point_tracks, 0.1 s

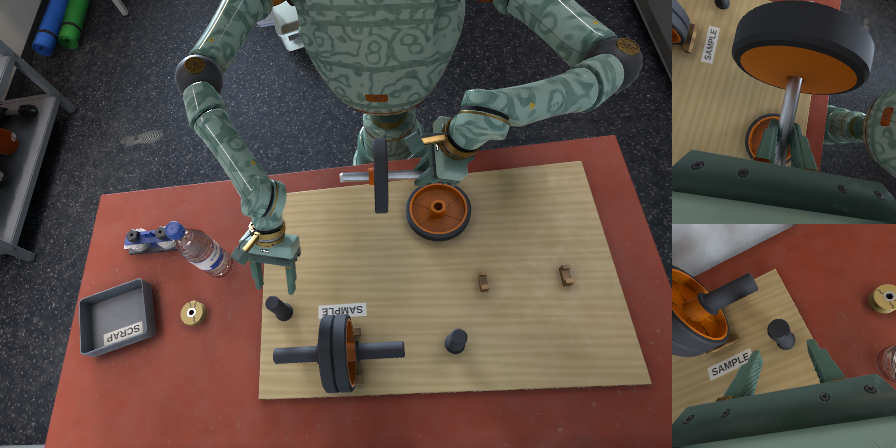R -128 129 890, 3 84 54, -96 -12 24, 62. L 167 -96 827, -28 33 90, 1 -94 35, 17. Base. Camera 937, -17 -40 -90
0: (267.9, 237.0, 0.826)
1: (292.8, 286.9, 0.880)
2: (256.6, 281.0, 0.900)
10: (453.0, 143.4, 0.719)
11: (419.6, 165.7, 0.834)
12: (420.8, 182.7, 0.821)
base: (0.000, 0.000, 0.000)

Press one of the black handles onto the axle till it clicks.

0: (270.2, 249.1, 0.841)
1: (294.1, 297.7, 0.895)
2: (258.4, 291.5, 0.915)
10: (453.2, 143.6, 0.719)
11: (419.9, 169.7, 0.830)
12: (420.6, 178.8, 0.823)
